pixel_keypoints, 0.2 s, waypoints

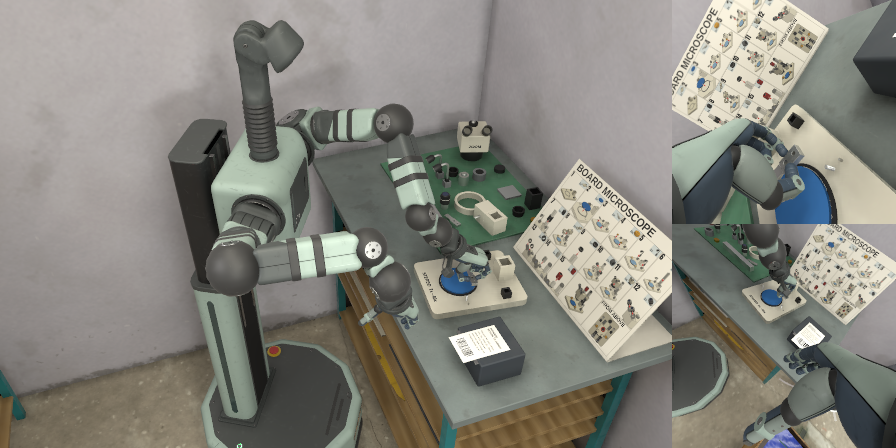R 94 188 1262, -42 59 69, 84 -3 54, 81, tips 13 -10 103, 18 89 104, 3 90 105, -11 90 102. L 342 140 1595, 5 73 68, -98 16 -9, 6, tips 15 -26 90, 16 -50 91, 5 -38 53, -8 -36 47. Base. Camera 1209, -4 -77 -64

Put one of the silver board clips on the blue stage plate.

R577593500t500500500i500500500m500500500r500500500 L635549492627600493633597493t500495498i501504498m500500501r500500500 B500500500
